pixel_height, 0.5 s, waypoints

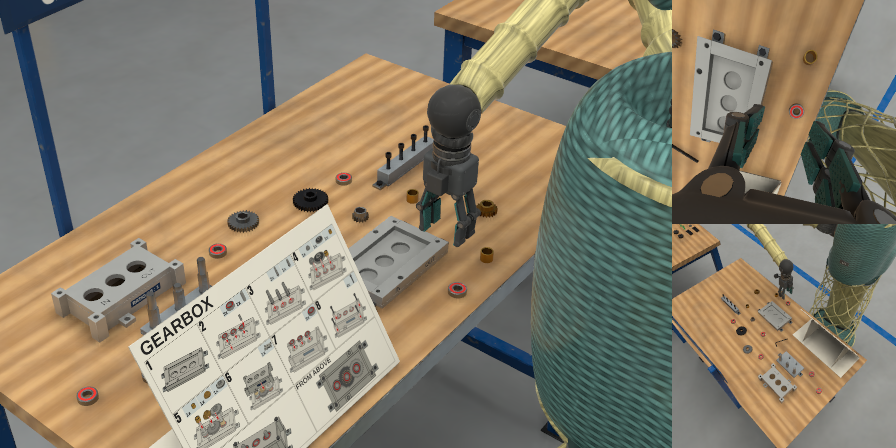R 170 1100 1448, -1 100 0, 77 0 -64, 60. Base. Camera 1242, -1 60 80, 100 2 0

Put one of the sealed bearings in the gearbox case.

R457267058500500499487 B500500500
